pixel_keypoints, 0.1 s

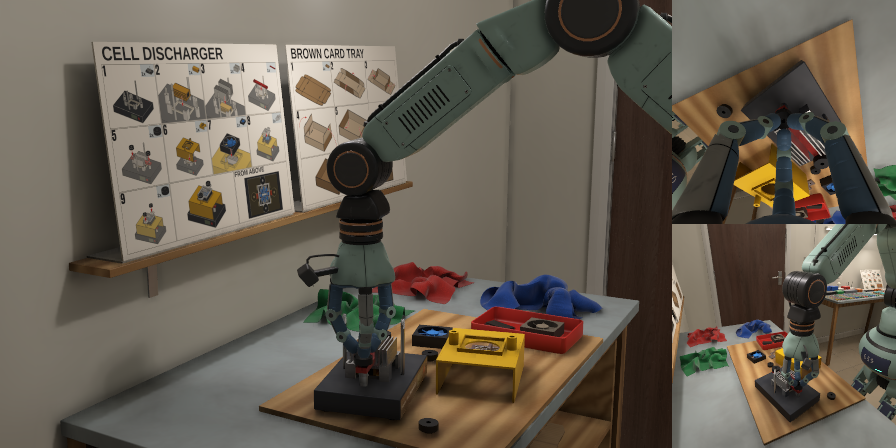R 37 168 1151, 2 98 19, -9 -19 98, 10, tips 0 -13 147, 11 7 147, -11 7 147. Base. Camera 495, -1 -98 -20

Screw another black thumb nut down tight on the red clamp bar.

R524553501533682501518673499t500500500i500500500m499500500
